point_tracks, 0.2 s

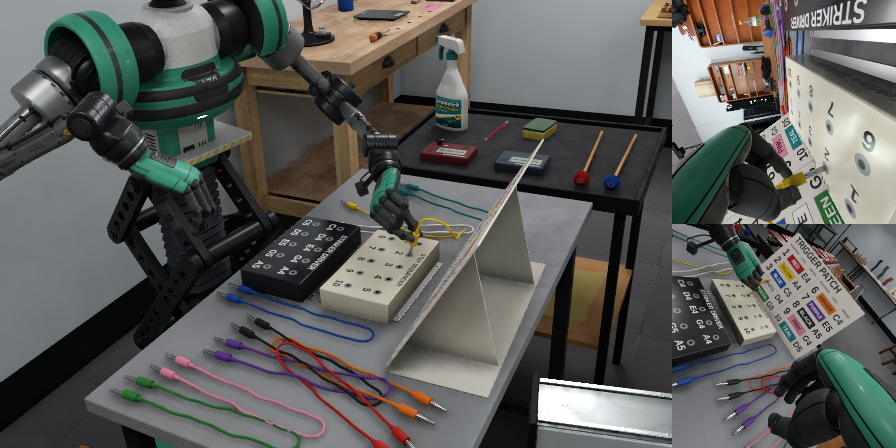R -240 -1 1143, 6 88 47, 100 -8 2, 18, tips 15 30 124, 21 63 125, 4 63 125, -12 64 122, -27 66 109. L 147 20 1368, 66 71 -25, 63 -35 69, 2, tips 15 -34 125, 16 -57 125, 7 -45 63, -10 -43 55, -22 -41 51. Base. Camera 1550, -7 -89 -46
0: (172.8, 153.1, 1.087)
1: (173.7, 223.3, 1.143)
2: (197.4, 221.4, 1.143)
3: (0.015, 0.030, 0.124)
4: (0.021, 0.063, 0.125)
5: (0.004, 0.063, 0.125)
6: (-0.012, 0.064, 0.122)
7: (-0.027, 0.066, 0.109)
10: (369.1, 190.0, 1.398)
11: (414.4, 231.3, 1.375)
12: (407.9, 235.4, 1.360)
13: (0.015, -0.034, 0.125)
14: (0.016, -0.057, 0.125)
15: (0.007, -0.045, 0.063)
16: (-0.010, -0.043, 0.055)
17: (-0.022, -0.041, 0.051)
base: (0.000, 0.000, 0.000)

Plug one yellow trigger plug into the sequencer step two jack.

0: (172.8, 153.2, 1.087)
1: (173.6, 223.4, 1.142)
2: (197.3, 221.5, 1.143)
10: (367.8, 190.6, 1.402)
11: (412.6, 231.9, 1.378)
12: (406.7, 235.6, 1.364)
13: (0.016, -0.050, 0.120)
14: (0.019, -0.043, 0.120)
16: (-0.010, -0.044, 0.055)
17: (-0.021, -0.041, 0.051)
